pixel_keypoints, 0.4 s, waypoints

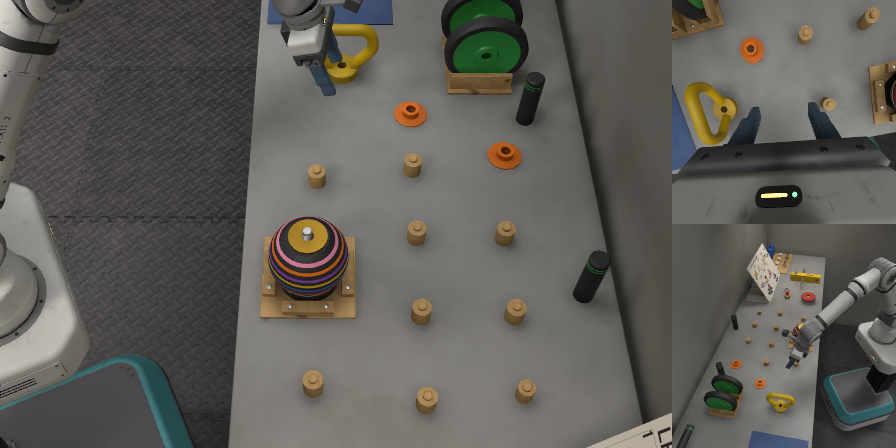R -7 -248 1389, 31 56 77, -14 83 -54, 64. Camera 2041, 0 -56 -83

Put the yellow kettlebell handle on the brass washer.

R508118570507157570508206572
